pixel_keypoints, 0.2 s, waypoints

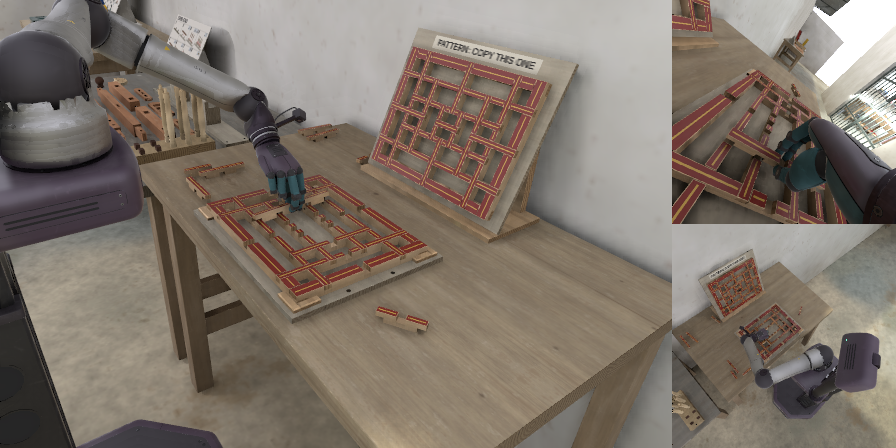R -92 -43 1093, 11 93 35, 52 25 -82, 9, tips 14 33 125, 24 56 126, 6 58 125, -10 43 56, -22 42 51. Base. Camera 1377, 3 -86 -50

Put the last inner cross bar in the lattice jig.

R449391503453470502458473509t502516495i499493498m500494497r501499500l500500500 B500500500
